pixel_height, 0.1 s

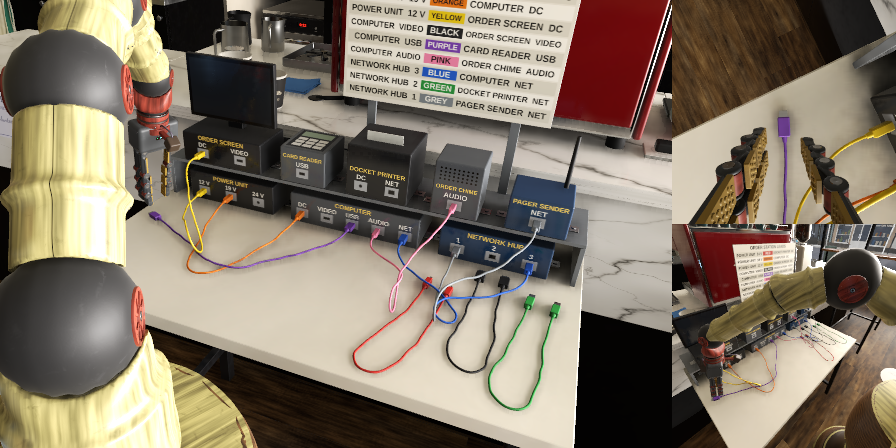R -389 602 1152, -13 98 13, 71 0 71, 36. Base. Camera 682, 2 51 86, 100 -3 0

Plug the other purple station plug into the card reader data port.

R155193070500499501500
